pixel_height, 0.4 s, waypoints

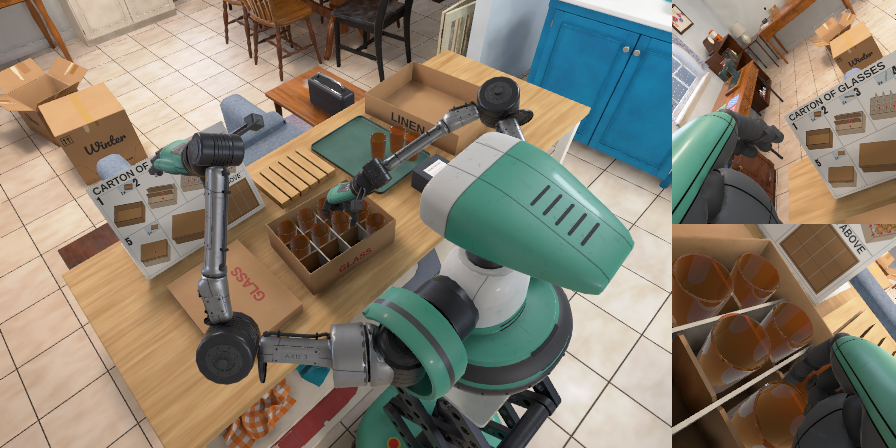R -37 940 840, 0 100 -1, -92 1 38, 39, tips 15 10 124, 15 82 126, 7 44 64, -10 42 57, -22 41 51. L -315 574 627, -21 96 17, 76 27 -58, 96, tips 15 12 123, 21 -106 124, 4 -106 125, -13 -107 122, -28 -104 102. Base. Camera 1029, -4 75 66, 100 5 0

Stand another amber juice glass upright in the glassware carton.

R342198147500501500506t500496500i500506500m500500510r500498507l500499505 L191180455t500500500 B500500500
